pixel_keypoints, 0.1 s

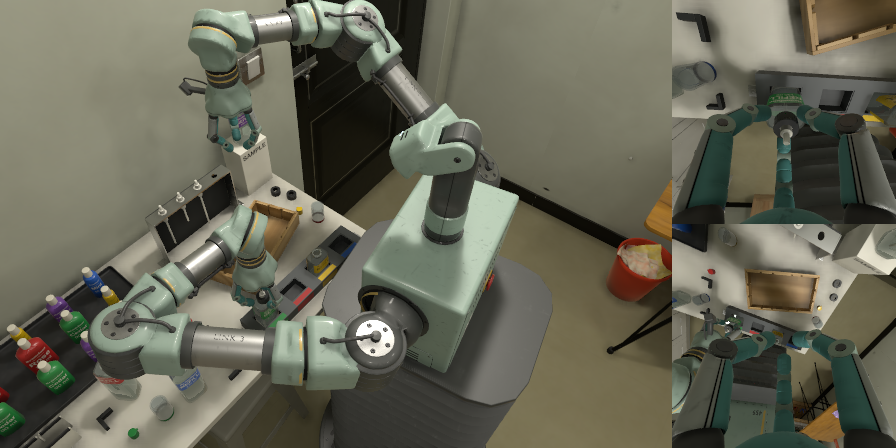R -208 -174 1047, 2 64 76, 73 -53 43, 24, tips 0 -20 146, 17 10 146, -17 10 147. L -165 162 1102, 2 64 77, 11 -77 63, 35, tips 0 25 147, 22 -13 147, -22 -13 147. Base. Camera 1958, -2 -64 -77

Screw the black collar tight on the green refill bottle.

R391304500394382501409369499t500500500i500500500m500500500 L418560500428594497423619503t500494500i495503500m505503500 B500500500
